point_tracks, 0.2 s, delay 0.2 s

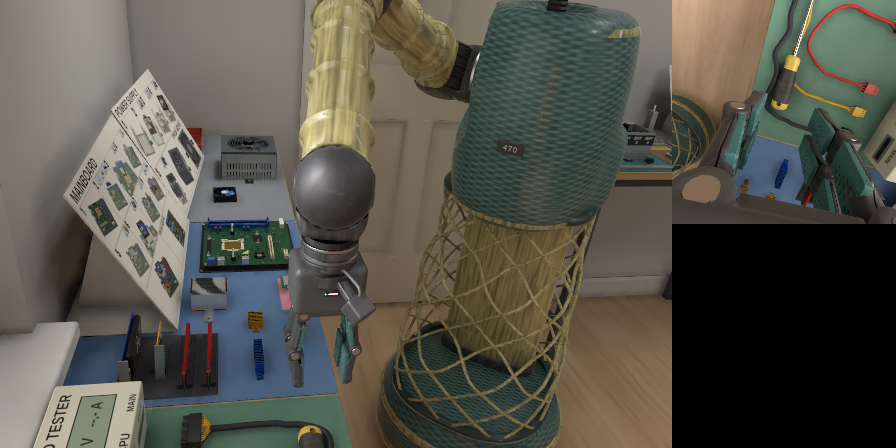R -20 167 690, -8 89 46, -98 3 -21, 46. Base. Camera 638, 7 -89 -45
0: (325.8, 276.7, 0.635)
1: (345.0, 357.4, 0.697)
2: (292.3, 361.5, 0.683)
base: (0.000, 0.000, 0.000)

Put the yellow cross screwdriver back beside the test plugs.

done
